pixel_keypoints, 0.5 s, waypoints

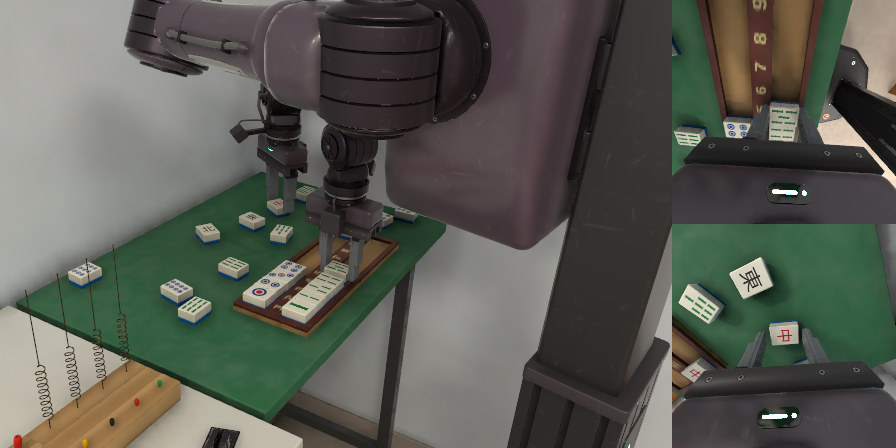R -107 -46 1300, -7 89 44, -56 -40 73, 52. L 6 69 1069, -7 90 44, 87 26 -41, 39. Base. Camera 568, 6 -89 -44

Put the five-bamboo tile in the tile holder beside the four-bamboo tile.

R446381503453479502435458502 L506469499515578501488564498 B500500500
